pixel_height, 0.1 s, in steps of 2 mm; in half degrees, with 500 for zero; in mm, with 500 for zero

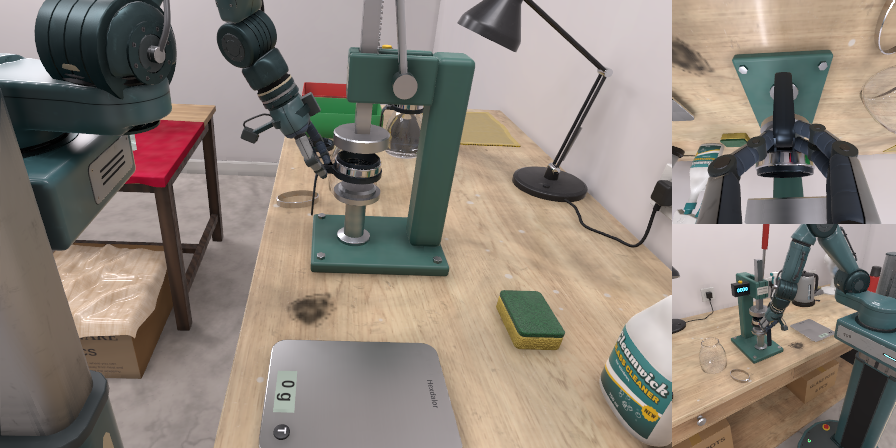R -8 313 711, 50 87 1, -2 0 100, 16, tips 0 -15 121, 10 15 123, -10 15 123. Camera 1351, 3 51 86, 100 -5 0

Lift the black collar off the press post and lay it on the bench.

R319169519500505502485t500520491i500482492m500483493
